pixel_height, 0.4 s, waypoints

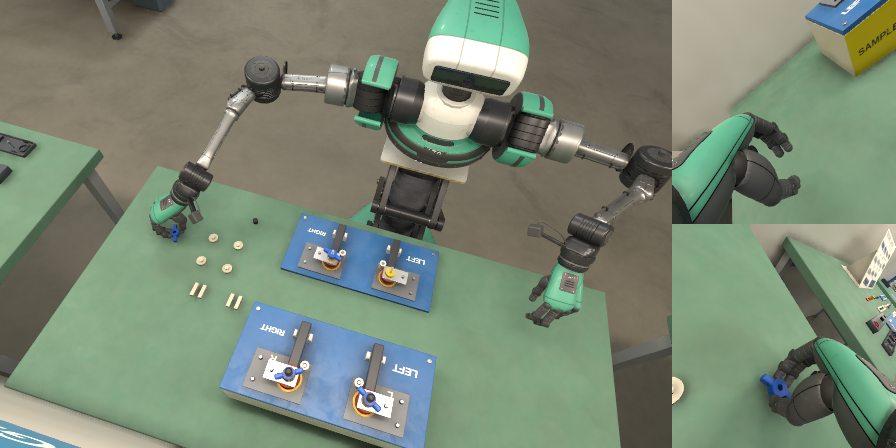R -376 972 552, 0 100 0, -95 0 -30, 16, tips 16 29 124, 23 62 125, 7 60 125, -10 40 62, -21 39 56. L 534 838 311, -1 100 -1, 27 1 96, 32, tips 15 -23 124, 24 -70 126, 6 -70 126, -10 -40 66, -21 -39 60. Base. Camera 990, 7 85 52, 100 -8 0

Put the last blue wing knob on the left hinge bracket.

R182223073500480500485t500510498i499495499m500494498r500501495l500501497 L533306152500500500499t500501500i500501500m500501500r500500500l500500500 B500500500
